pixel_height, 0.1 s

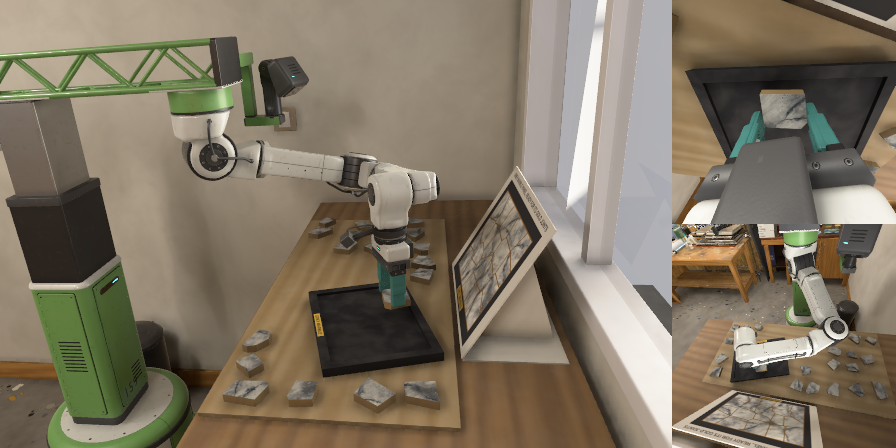R 80 531 988, 0 100 1, 28 1 -96, 60. Base. Camera 605, -3 35 94, 100 7 0

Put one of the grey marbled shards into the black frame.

R393293074499496500490 B500500500
